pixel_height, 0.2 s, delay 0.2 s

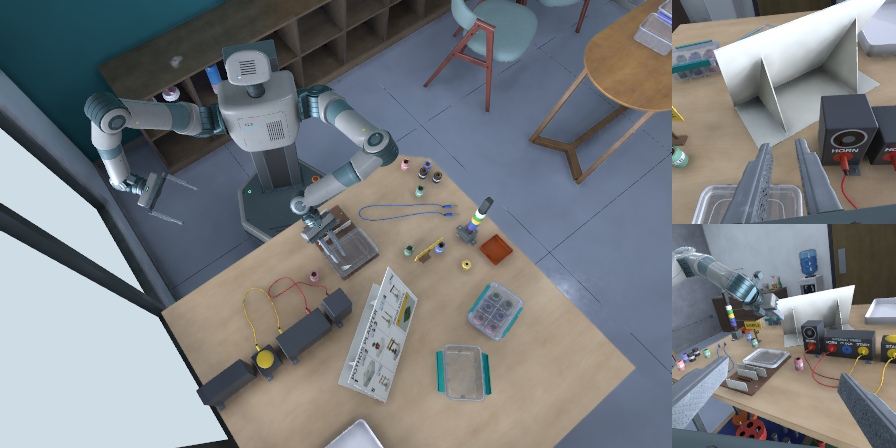R -582 1476 738, 92 21 -32, -37 32 -87, 128. L -13 1565 563, 53 64 -56, -72 -1 -69, 28. Base. Camera 1786, -2 91 41, 100 2 0

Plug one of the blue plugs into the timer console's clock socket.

R185204308500500499500 L337255222500500499501 B503510529
